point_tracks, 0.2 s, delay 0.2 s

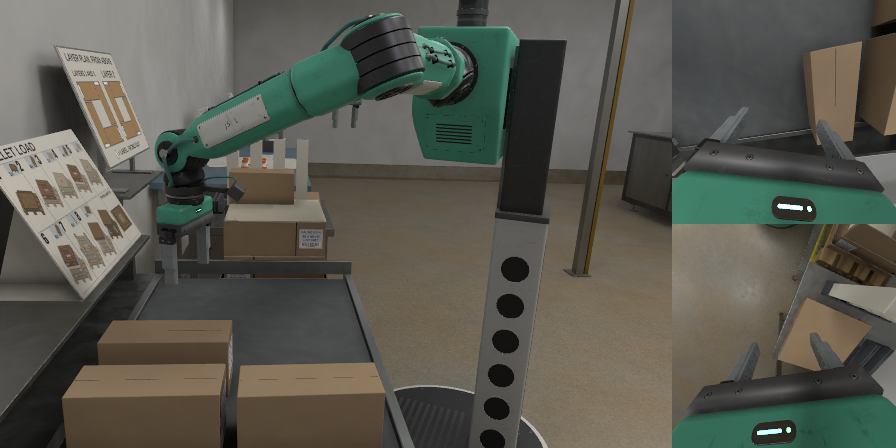R 32 -367 1986, -6 96 27, -80 11 -59, 75. L -264 76 959, -4 96 27, -26 25 -93, 99. Base. Camera 1267, 4 -97 -26
0: (345.7, 90.4, 1.954)
1: (353.6, 123.7, 2.014)
2: (333.2, 123.8, 1.959)
10: (184.5, 200.4, 0.926)
11: (168.9, 277.5, 0.903)
12: (203.4, 255.4, 1.015)
base: (0.000, 0.000, 0.000)

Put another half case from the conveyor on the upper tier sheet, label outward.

0: (345.7, 90.3, 1.954)
1: (353.6, 123.6, 2.014)
2: (333.2, 123.7, 1.958)
10: (168.0, 223.6, 0.842)
11: (161.8, 310.3, 0.817)
12: (178.6, 280.5, 0.932)
